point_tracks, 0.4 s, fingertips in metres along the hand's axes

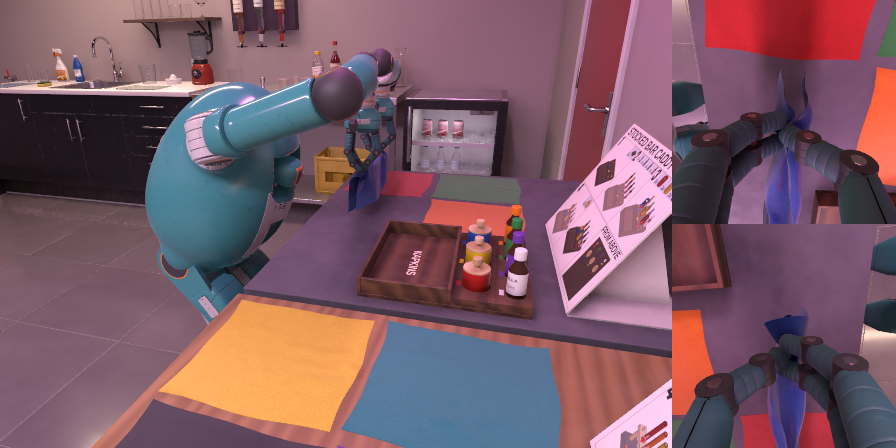R 66 -147 1206, 1 92 39, -95 -11 30, 0, tips 0 -4 145, 12 4 147, -12 1 145. L 120 -213 1365, 2 92 39, 95 11 -30, 0, tips 0 4 142, 12 -6 145, -12 -7 146. Base. Camera 485, -2 -92 -38
0: (362.0, 116.5, 1.159)
1: (365.3, 164.9, 1.203)
2: (357.6, 164.3, 1.209)
3 thumb: (0.000, -0.004, 0.145)
4 index: (0.012, 0.004, 0.147)
5 middle: (-0.012, 0.001, 0.145)
10: (377.8, 105.3, 1.319)
11: (380.5, 148.4, 1.362)
12: (373.6, 148.0, 1.368)
13 thumb: (0.000, 0.004, 0.142)
14 index: (0.012, -0.006, 0.145)
15 middle: (-0.012, -0.007, 0.146)
base: (0.000, 0.000, 0.000)

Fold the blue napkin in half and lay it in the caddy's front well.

0: (362.0, 115.4, 1.158)
1: (365.3, 163.9, 1.202)
2: (357.6, 163.2, 1.208)
3 thumb: (0.000, 0.025, 0.125)
4 index: (0.012, -0.020, 0.133)
5 middle: (-0.012, -0.019, 0.133)
10: (378.0, 104.0, 1.317)
11: (380.6, 147.1, 1.361)
12: (373.8, 146.7, 1.367)
13 thumb: (0.000, -0.010, 0.134)
14 index: (0.012, 0.005, 0.140)
15 middle: (-0.012, 0.007, 0.139)
